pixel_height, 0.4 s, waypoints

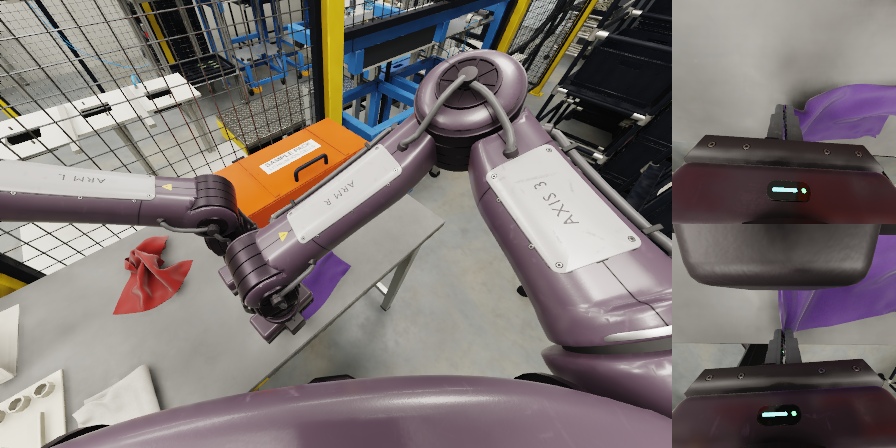R -100 564 158, -3 100 4, 69 -1 72, 4. L -170 565 236, 6 100 -7, 75 0 66, 3. Base. Head -6 53. Camera 621, 0 80 60, 100 0 0

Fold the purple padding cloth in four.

R280334032500497500496 L255298032501500501497 B500500500
